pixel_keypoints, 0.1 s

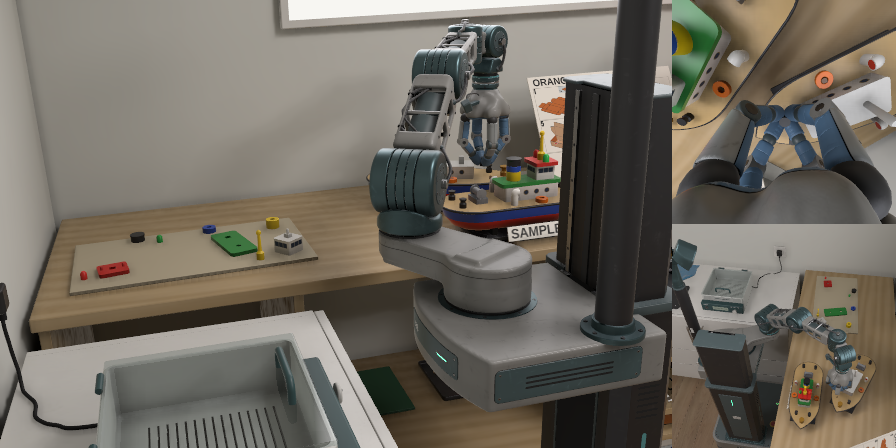R 340 -153 1718, 4 95 32, -18 -31 93, 7, tips 0 -13 158, 14 0 157, 0 14 158, -13 0 157. Base. Camera 557, -4 -94 -32

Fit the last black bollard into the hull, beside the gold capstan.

R654332507654409509651407505t500509496i488501493m501487494r510501495
